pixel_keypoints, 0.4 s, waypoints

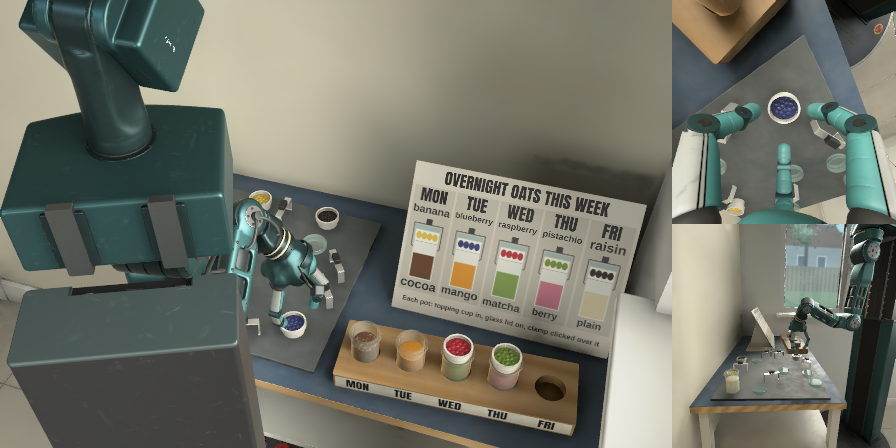R -84 152 1460, 2 72 69, -99 10 -8, 62, tips 0 -40 153, 34 20 153, -34 20 153. Base. Camera 2012, -2 -72 -70

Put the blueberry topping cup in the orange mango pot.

R453579523474638521438644522t500506500i495497500m505497500 B500500500
